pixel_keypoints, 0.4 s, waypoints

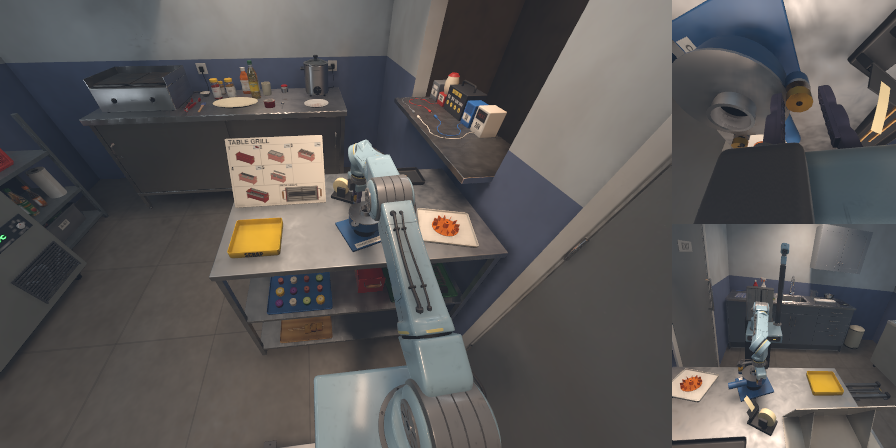R 89 -100 957, 0 71 70, -30 -67 68, 34. Base. Head -6 44. Camera 1582, 0 -72 -70

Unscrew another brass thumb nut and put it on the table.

R520423501515466503521455499 B500500500
